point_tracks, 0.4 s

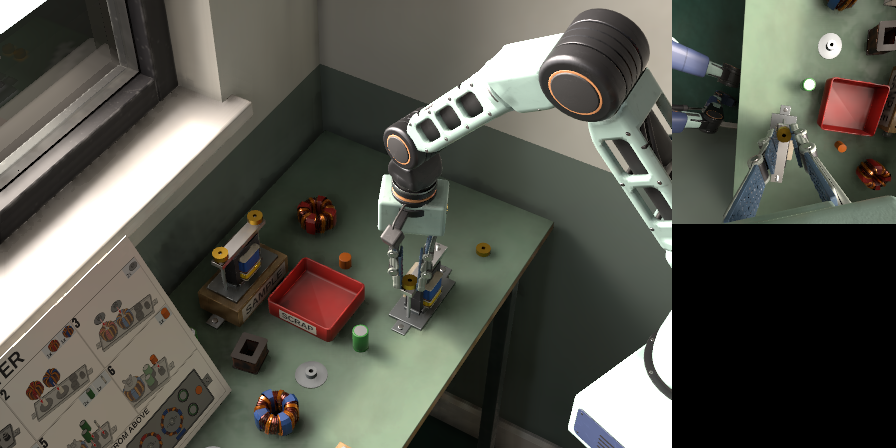R 113 78 1653, 2 69 72, -99 -10 12, 22. Camera 2120, -3 -69 -72
0: (411.7, 219.9, 1.566)
1: (423.0, 275.8, 1.651)
2: (395.2, 273.0, 1.656)

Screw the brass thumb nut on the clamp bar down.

0: (411.7, 220.1, 1.568)
1: (426.4, 269.2, 1.661)
2: (392.0, 280.2, 1.647)
